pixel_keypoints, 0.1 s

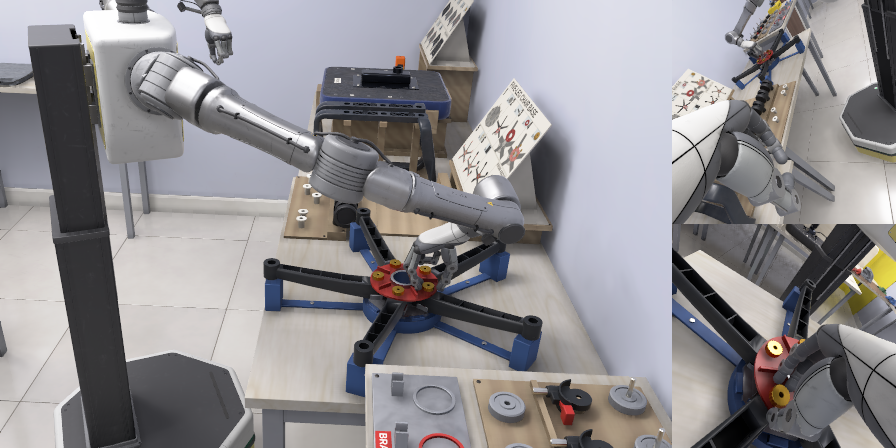R 198 126 1400, -4 89 45, -98 -13 18, 28, tips 15 28 134, 25 73 135, 7 71 133, -11 44 69. L -380 -515 2119, -4 89 46, -54 -40 74, 4, tips 17 -36 122, 19 -66 124, 7 -47 80, -11 -43 71. Base. Camera 1620, 4 -89 -46

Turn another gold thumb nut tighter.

R597513501604591501579585502t500501500i500499500m499509503r500500503 L380202500381258498382259502t500500500i500500500m500500500r500500500 B500500500
